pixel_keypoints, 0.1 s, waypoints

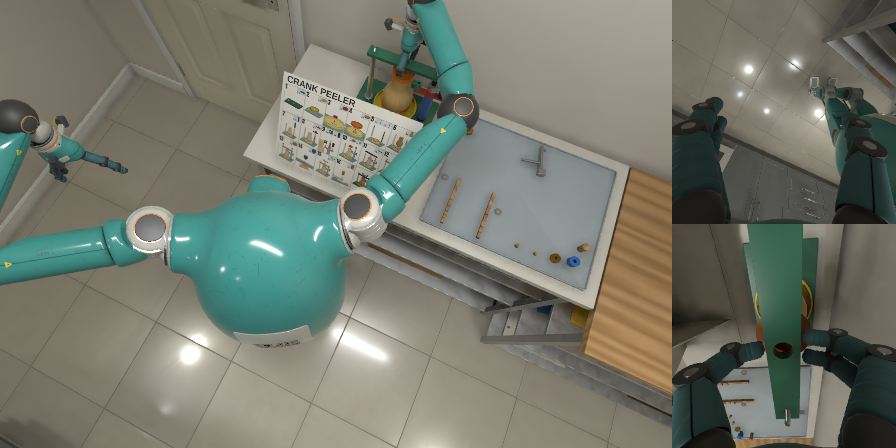R 206 -473 1097, 0 30 95, 42 -86 27, 37, tips 0 -28 130, 12 26 131, -12 26 131. L -621 -133 937, 0 30 95, 100 -9 3, 126, tips 0 75 145, 12 -74 147, -12 -74 147. Base. Camera 1131, 0 -30 -95

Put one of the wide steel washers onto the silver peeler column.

R576214500563275499572249501t500496500i500505500m500505500 L223386500286417500228424500 B500500500
